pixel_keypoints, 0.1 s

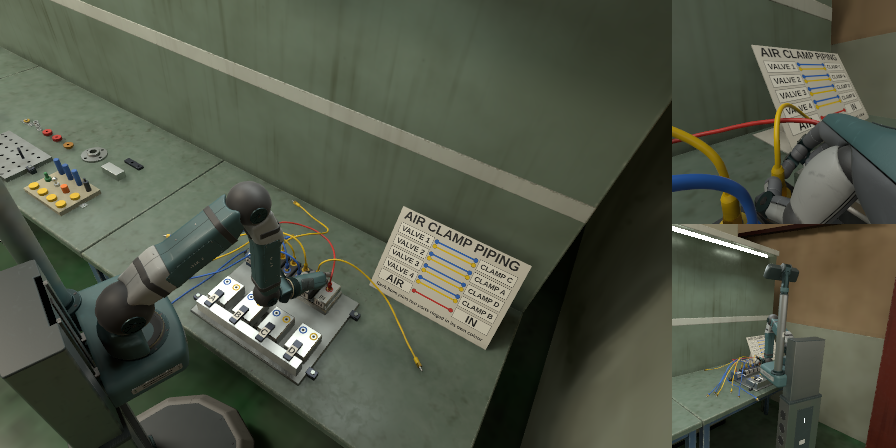R -53 166 1377, 16 -4 99, 98 -7 -16, 1, tips 24 33 108, 19 54 109, 7 45 63. Base. Camera 1156, 9 -71 -70

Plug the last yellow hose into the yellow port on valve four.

R475585505481577504484577505t496522485i506477483m500500500 B500500500
